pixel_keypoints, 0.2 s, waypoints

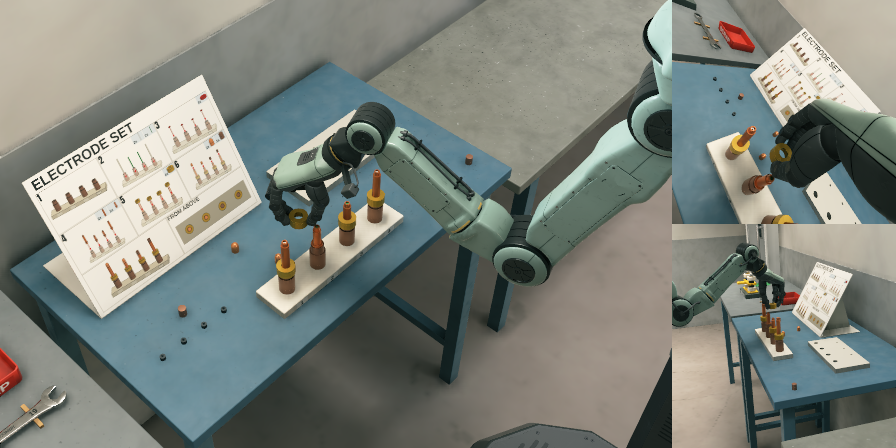R -69 -15 1700, -1 67 75, -97 -18 15, 27, tips 20 34 148, 31 79 150, 7 80 149, -14 51 68. Base. Camera 1402, 0 -68 -74

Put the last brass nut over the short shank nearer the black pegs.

R474414498484485499467483497t502518495i498491498m500492497r500500500 B500500500
